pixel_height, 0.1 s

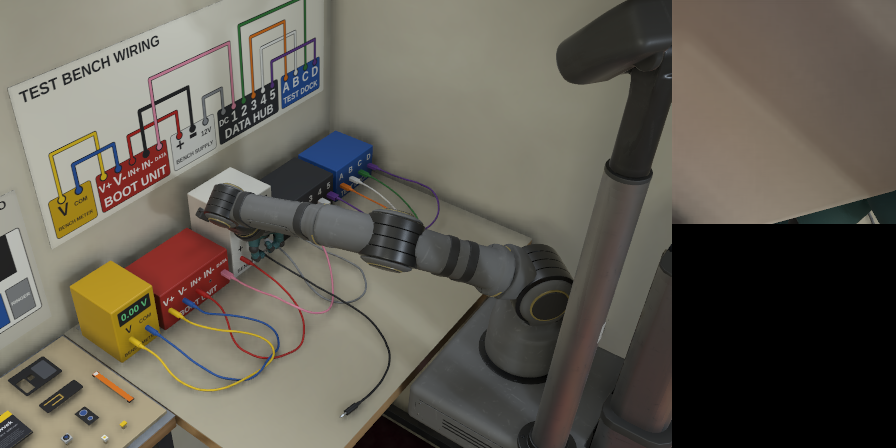R -121 956 1147, -2 100 1, 65 0 76, 3, tips 15 28 90, 15 51 92, 6 36 62. Base. Camera 995, 1 61 80, 100 -2 0

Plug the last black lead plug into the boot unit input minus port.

R271252067500490500500t500500500i500500500m500500500
